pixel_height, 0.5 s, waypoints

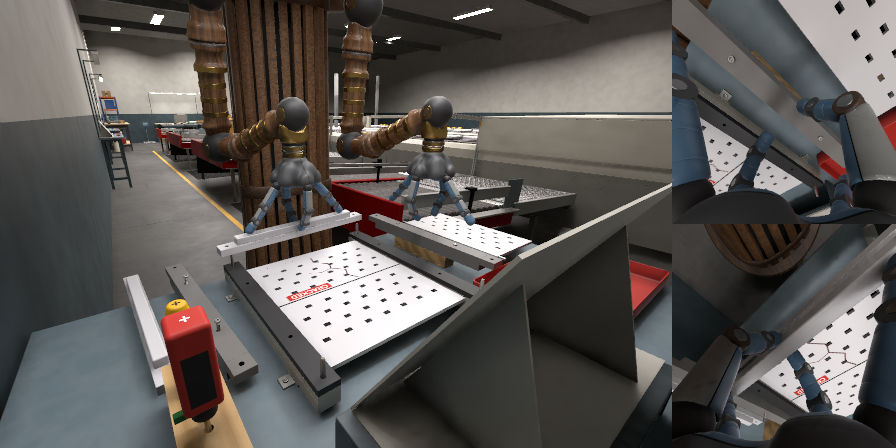R -107 287 820, 0 100 0, 60 0 -80, 18, tips 0 -19 178, 142 1 161, 0 18 179, -138 0 164. L 268 282 892, -1 100 0, 82 0 57, 53, tips 0 37 179, 144 0 160, 0 -36 179, -144 0 159. Base. Camera 420, 0 33 94, 100 0 0

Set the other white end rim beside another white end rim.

R248243138500440500485t500523486i492500506m500467477r508500506 L425212138500500500499t500500500i503500498m500500500r498500498 B500500500
